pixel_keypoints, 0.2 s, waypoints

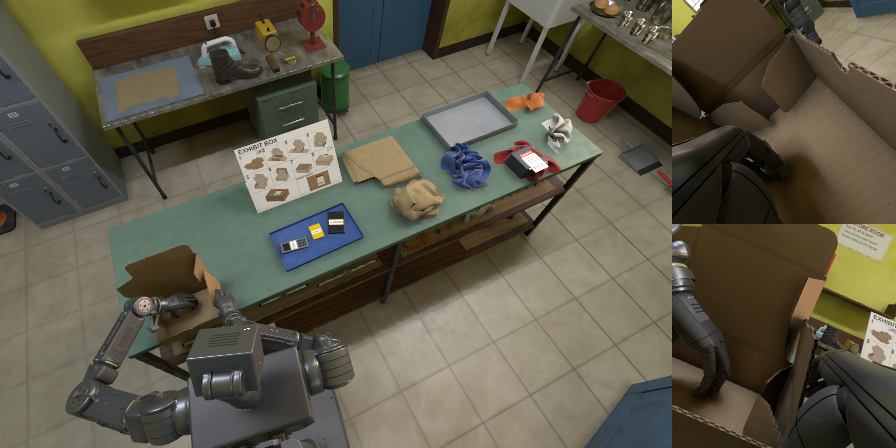R -427 305 1328, -45 27 85, -28 -95 16, 81, tips 13 -11 103, 11 102 97, 2 92 104, -11 90 102, -24 88 86. L -569 333 1384, 2 52 85, -84 47 -27, 57, tips 11 -1 104, 16 -65 105, 4 -76 105, -10 -77 102, -23 -78 90. Base. Camera 2177, -1 -53 -85

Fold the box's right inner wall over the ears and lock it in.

R379624502387643512374613505t499500500i513473510m502496501r500500500l500500500 L340615508341639506362621508t501498501i502489501m500500500r500500500l500500500 B500500500
